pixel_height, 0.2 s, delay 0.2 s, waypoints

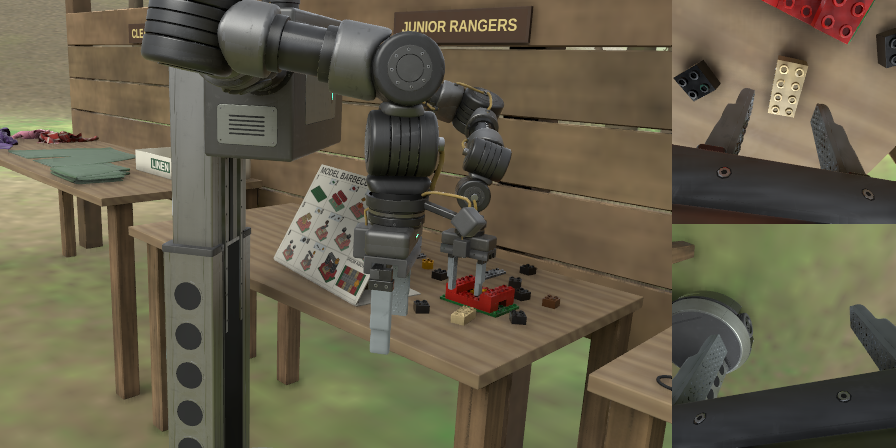R 73 289 730, 0 100 0, -26 0 -96, 110. L 300 465 1402, 0 100 0, 81 0 -59, 52. Base. Camera 541, 1 23 97, 100 -3 0

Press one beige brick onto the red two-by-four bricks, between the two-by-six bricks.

R390321253500500499500 L464288072500500500500 B500500500
